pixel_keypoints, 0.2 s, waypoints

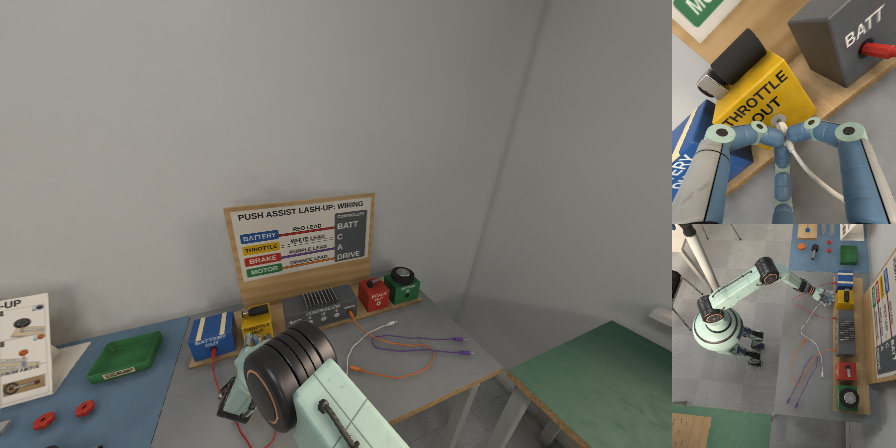R -270 413 780, -16 -3 99, 46 88 10, 8, tips 0 -9 130, 12 5 132, -12 5 132. Base. Head -19 23. Camera 739, 0 -92 -39

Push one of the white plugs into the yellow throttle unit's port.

R415707503421671504423678502t500508495i480492484m520492484 B500500500 E498496
